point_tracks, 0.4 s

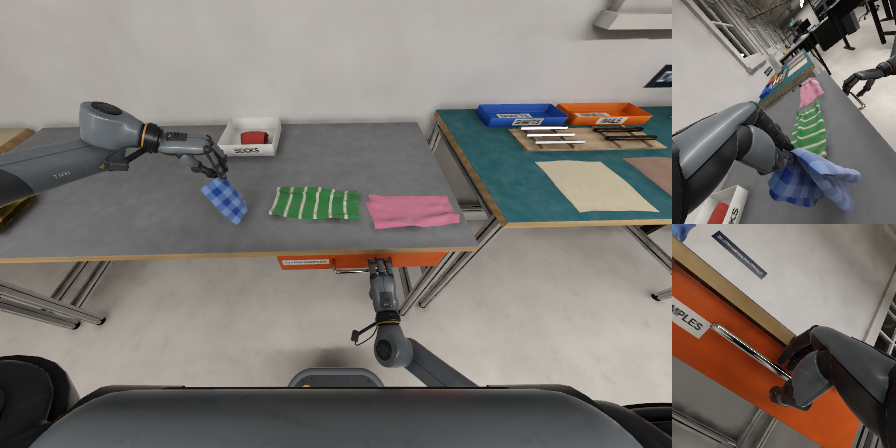R 115 145 693, -2 -34 94, -2 -94 -34, 36, tips 17 21 123, 26 73 125, 6 73 124, -15 73 121. L -308 -133 593, 29 50 81, -91 40 8, 0, tips 16 -37 124, 24 -51 125, 6 -50 124, -13 -48 121. Base. Head 0 52. Camera 1360, 0 -62 -79
0: (380.1, 294.6, 0.581)
1: (371.7, 277.5, 0.703)
2: (372.3, 261.9, 0.684)
3: (0.017, 0.021, 0.123)
4: (0.026, 0.073, 0.125)
5: (0.006, 0.073, 0.124)
6: (-0.015, 0.073, 0.121)
10: (180.0, 135.6, 0.495)
11: (215.6, 174.3, 0.594)
12: (222.1, 171.1, 0.592)
13: (0.016, -0.037, 0.124)
14: (0.024, -0.051, 0.125)
15: (0.006, -0.050, 0.124)
16: (-0.013, -0.048, 0.121)
base: (0.000, 0.000, 0.000)
head: (-0.002, 0.908)

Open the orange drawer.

0: (379.8, 293.6, 0.585)
1: (371.5, 276.3, 0.706)
2: (372.0, 261.7, 0.689)
3: (0.017, 0.024, 0.123)
4: (0.026, 0.070, 0.125)
5: (0.006, 0.071, 0.124)
6: (-0.014, 0.069, 0.121)
10: (180.0, 135.5, 0.495)
11: (215.6, 174.3, 0.594)
12: (222.1, 171.1, 0.592)
13: (0.019, -0.055, 0.117)
14: (0.023, -0.039, 0.121)
15: (0.006, -0.046, 0.122)
16: (-0.012, -0.048, 0.120)
head: (0.000, 0.908)
